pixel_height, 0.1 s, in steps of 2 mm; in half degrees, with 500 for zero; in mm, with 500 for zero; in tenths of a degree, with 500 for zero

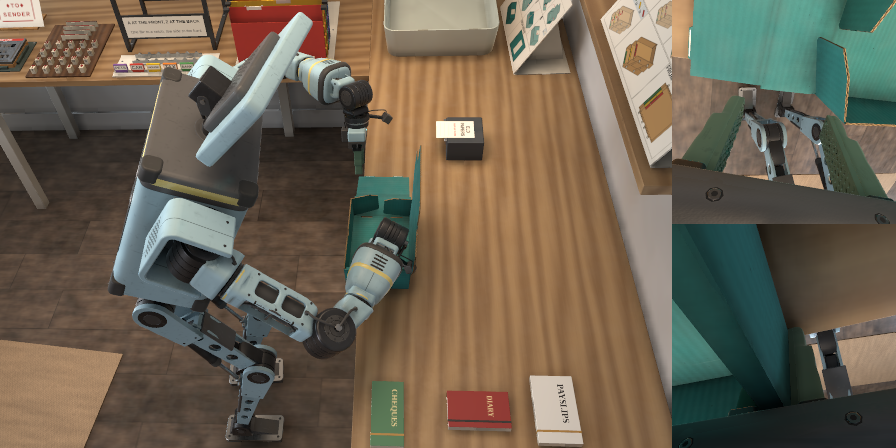R -28 1486 1101, -35 94 3, -9 0 -100, 9. L -26 1389 1447, 0 94 -34, -7 -34 -94, 60. Base. Camera 2265, -5 75 66, 100 7 0

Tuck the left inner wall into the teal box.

R361285385500499509491 L360167433500500500500 B500500500
